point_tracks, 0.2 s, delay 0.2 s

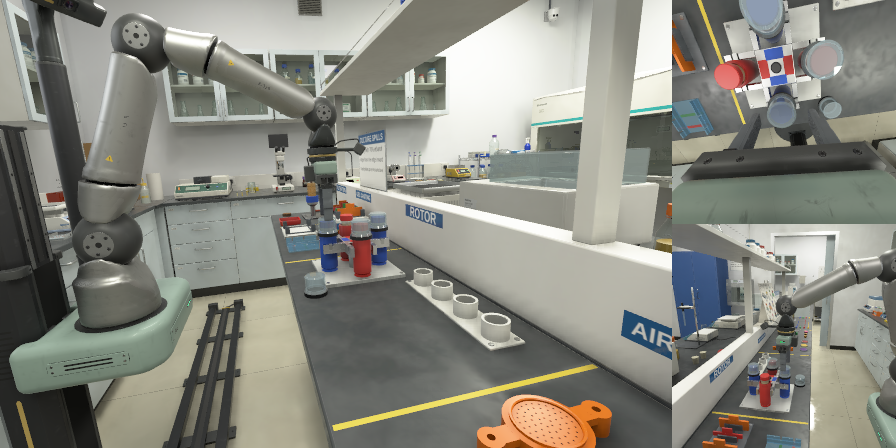R -23 -27 790, 6 98 20, 16 19 -97, 68. Camera 283, -5 -98 -20
0: (322.0, 160.7, 0.766)
1: (323.2, 209.0, 0.833)
2: (328.0, 214.8, 0.748)

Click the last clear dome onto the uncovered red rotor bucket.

0: (314.2, 146.0, 0.705)
1: (313.0, 199.7, 0.770)
2: (323.6, 204.1, 0.688)
